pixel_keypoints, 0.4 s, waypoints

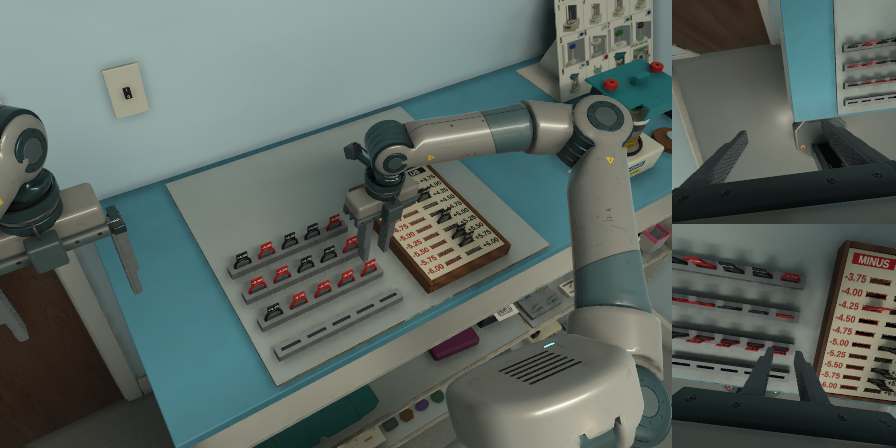R 73 49 1073, -5 67 74, 86 -36 37, 36. L -322 100 683, -5 67 74, 85 -36 38, 128. Base. Camera 917, 5 -67 -74

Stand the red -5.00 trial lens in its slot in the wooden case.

R540495518521563516545548516 L211526500302583500181656500 B500500500
